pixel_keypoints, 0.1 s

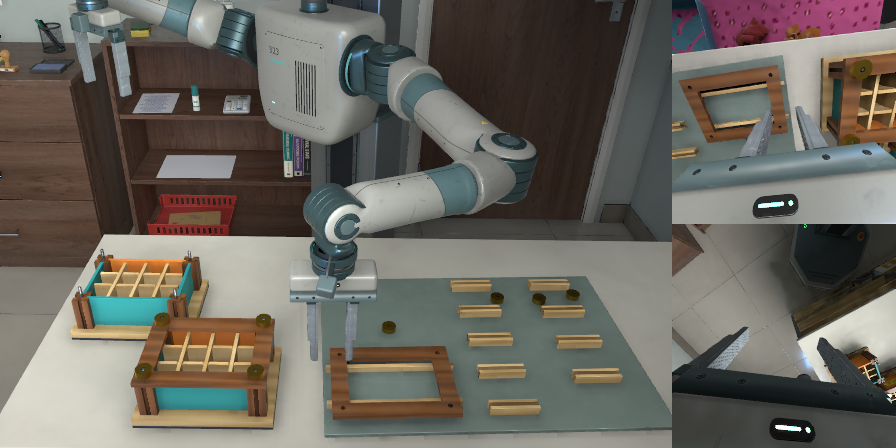R -515 -317 1437, -1 85 53, 77 34 -54, 128. L -7 205 1034, -2 85 53, -100 0 -4, 44. Base. Camera 801, 1 -85 -52

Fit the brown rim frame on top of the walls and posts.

R262208500 L506613496484700496523699496 B500500500
